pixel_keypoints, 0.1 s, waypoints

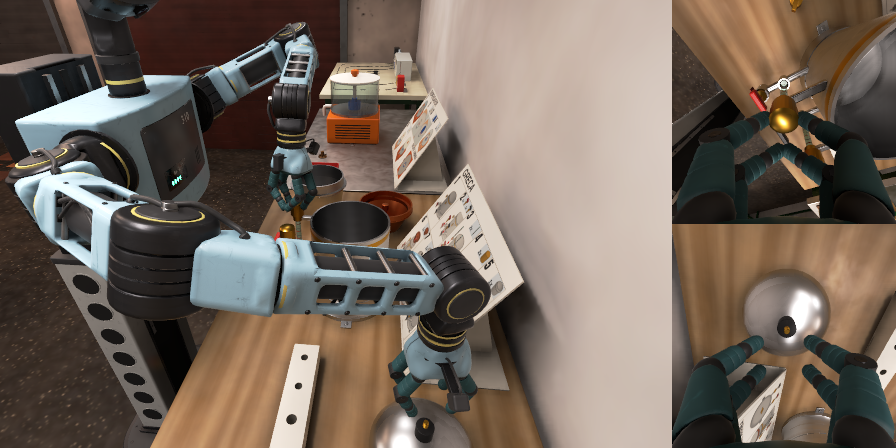R 137 254 547, 2 84 55, -100 6 -5, 41, tips 19 -29 131, 19 28 131, -19 29 131, -19 -29 131. L -99 -43 820, -6 89 45, 83 30 -48, 23, tips 19 19 130, 19 -20 131, -19 -5 126, -19 5 126. Base. Camera 634, -2 -84 -55

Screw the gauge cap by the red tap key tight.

R601673501609751500572756501t500500500i500500500m500500500r500500500 L455390502452470510451461514t499480492i500532484m500514492r500486492 B500500500
